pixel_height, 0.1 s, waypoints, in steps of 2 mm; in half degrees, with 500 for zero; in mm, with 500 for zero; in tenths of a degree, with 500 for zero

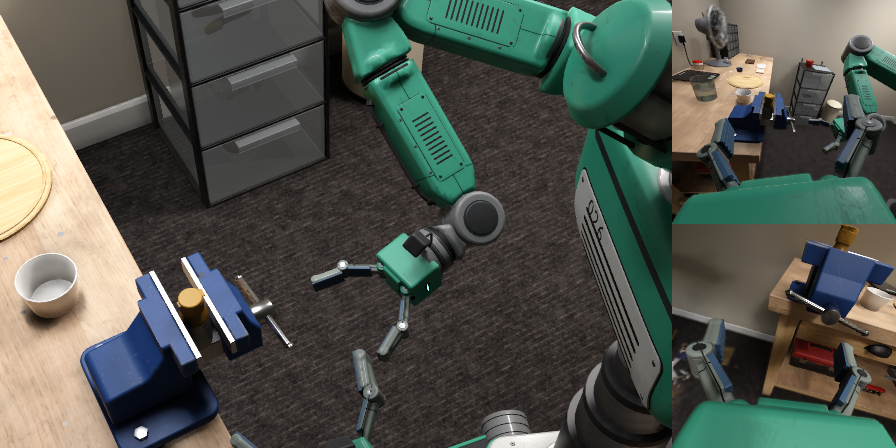R 11 976 660, -77 21 -60, -61 0 79, 116. L -36 766 433, -45 7 89, 82 -36 44, 116. Base. Camera 1901, 0 77 64, 100 0 0

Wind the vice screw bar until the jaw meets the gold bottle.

done
